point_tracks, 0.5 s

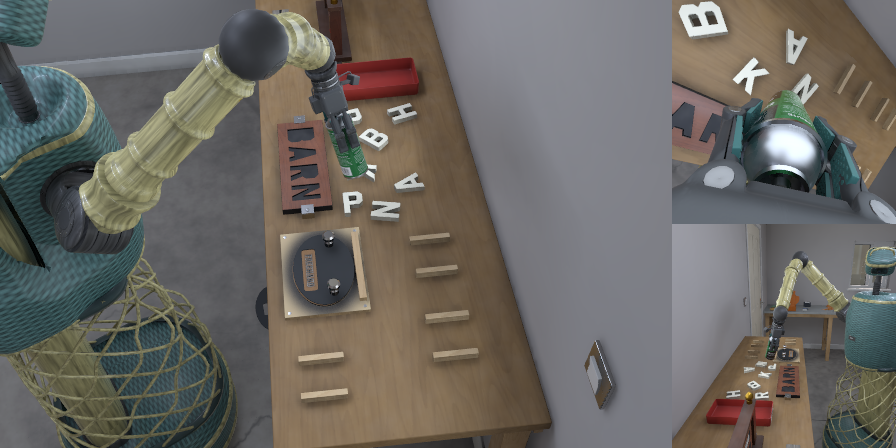R 19 -213 1839, 28 76 59, 28 52 -81, 64. Camera 1470, -4 -64 -77
0: (328.9, 94.2, 1.769)
1: (337.9, 129.2, 1.873)
2: (347.9, 143.7, 1.805)

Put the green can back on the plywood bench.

0: (315.6, 68.5, 1.824)
1: (327.0, 96.2, 1.937)
2: (322.9, 115.8, 1.890)
